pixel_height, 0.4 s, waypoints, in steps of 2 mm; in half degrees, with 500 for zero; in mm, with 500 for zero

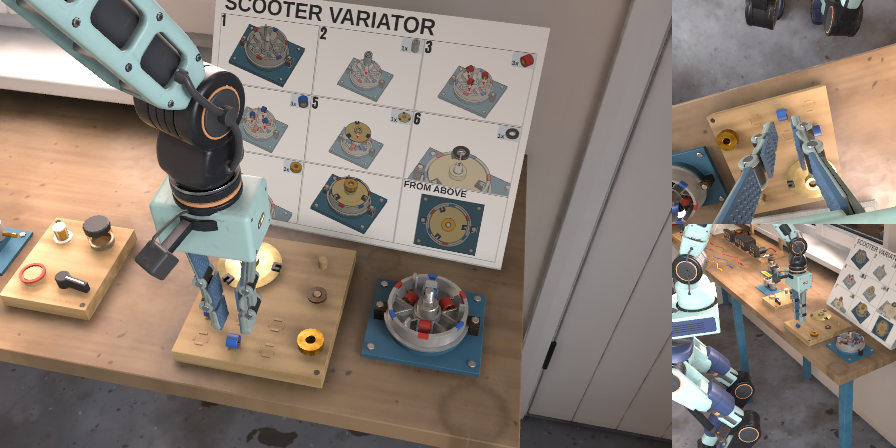R -122 588 453, 0 100 0, -98 0 21, 21. Camera 1415, -1 71 71, 100 1 0

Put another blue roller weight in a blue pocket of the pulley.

R233319406
